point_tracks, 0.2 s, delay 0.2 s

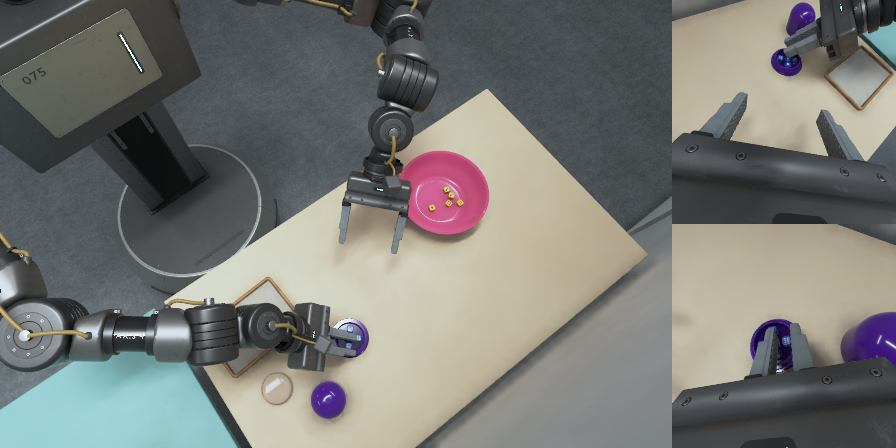R 23 225 900, 73 30 62, -10 94 -33, 17. L 60 32 890, -15 93 34, -98 -18 7, 86. Base. Camera 957, 1 -34 -94
0: (297.5, 333.8, 0.825)
1: (348.3, 333.7, 0.906)
2: (346.6, 353.9, 0.894)
10: (379.7, 177.6, 0.849)
11: (339.4, 234.8, 0.893)
12: (396.3, 245.5, 0.886)
base: (0.000, 0.000, 0.000)

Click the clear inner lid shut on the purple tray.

0: (294.1, 334.2, 0.812)
1: (346.0, 334.0, 0.892)
2: (344.2, 354.5, 0.880)
